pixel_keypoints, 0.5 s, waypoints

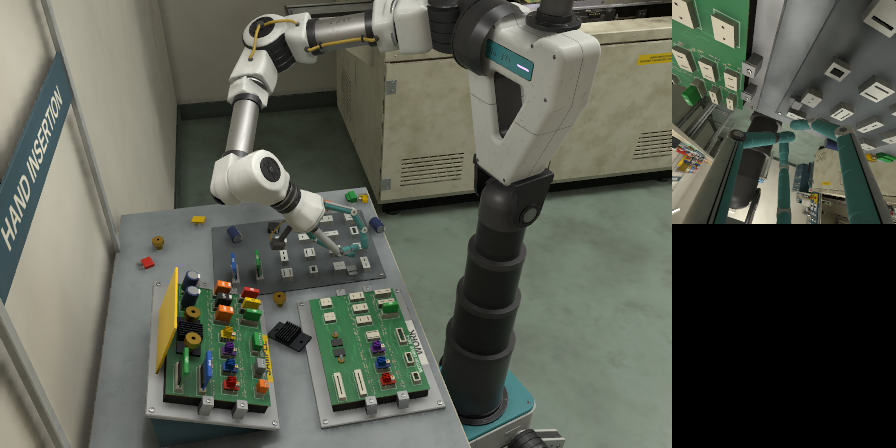R 45 58 1277, 64 50 58, -13 -68 72, 19, tips 0 13 191, 15 9 199, -15 9 199. Base. Camera 892, -1 -79 -61

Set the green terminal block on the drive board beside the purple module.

R481452574523494568511490572t500500500i500500500m500500500
